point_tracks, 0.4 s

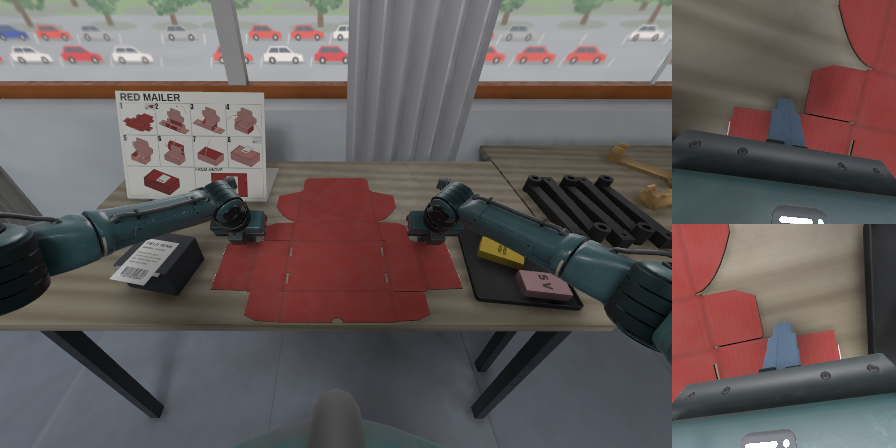R 217 32 750, -1 35 94, 100 1 0, 0. L -213 33 749, 0 36 93, 100 0 0, 0. Base. Head 0 41. Camera 534, 0 -75 -66
0: (436.4, 218.6, 0.638)
1: (417.0, 235.7, 0.750)
2: (424.9, 235.8, 0.750)
10: (235.3, 218.2, 0.637)
11: (254.2, 236.2, 0.749)
12: (246.3, 236.3, 0.749)
base: (0.000, 0.000, 0.000)
head: (0.001, 0.720)

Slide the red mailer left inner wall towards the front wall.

0: (444.4, 239.7, 0.591)
1: (422.5, 257.3, 0.701)
2: (431.4, 257.3, 0.701)
10: (226.7, 239.3, 0.590)
11: (248.0, 257.4, 0.699)
12: (239.5, 257.4, 0.699)
head: (-0.002, 0.721)
